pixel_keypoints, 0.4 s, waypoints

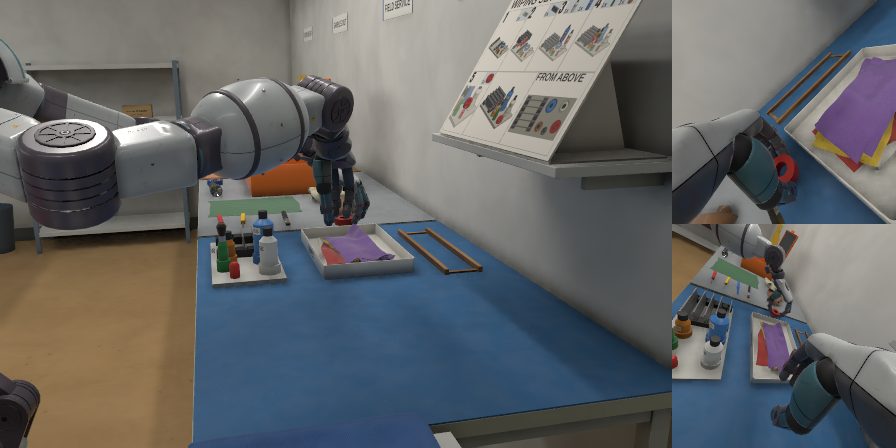R -4 -24 1236, 1 97 25, 31 -24 92, 44, tips 21 26 153, 30 90 154, 5 90 154. L 21 -19 1731, 2 97 25, -99 -1 12, 44, tips 22 -26 153, 30 -90 155, 5 -92 154. Base. Camera 455, -2 -97 -25

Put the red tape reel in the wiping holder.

R496392500491487498502475502t500500500i500500500 L505422499497485498515485499t500497500i500502500m500503499 B500500500
